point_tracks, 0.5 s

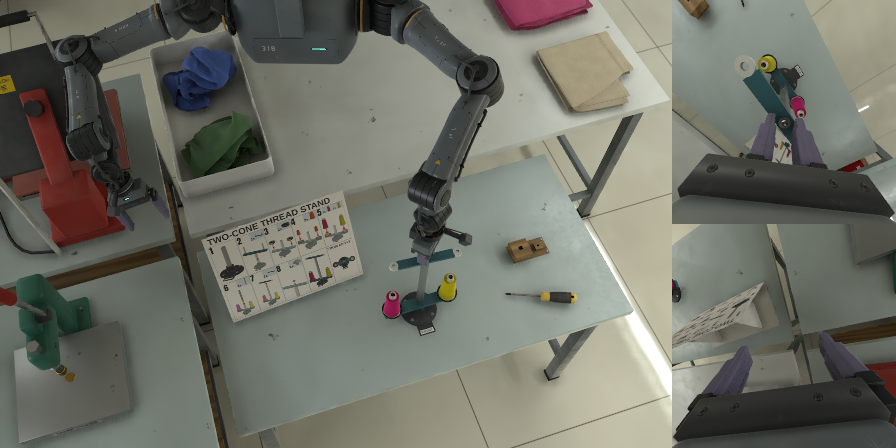R -505 -14 1837, 31 63 71, -94 32 13, 94. L 230 80 1743, 4 51 86, -50 76 -42, 25. Base. Camera 1899, -4 -50 -86
0: (123.3, 188.1, 1.751)
1: (166.3, 211.0, 1.829)
2: (128.0, 224.6, 1.844)
10: (428.7, 231.1, 1.639)
11: (421.0, 261.3, 1.733)
12: (428.8, 247.5, 1.752)
base: (0.000, 0.000, 0.000)

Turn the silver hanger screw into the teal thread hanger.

0: (123.2, 188.2, 1.751)
1: (166.2, 211.2, 1.829)
2: (127.9, 224.7, 1.844)
10: (428.4, 230.9, 1.640)
11: (430.4, 260.9, 1.733)
12: (419.7, 247.9, 1.753)
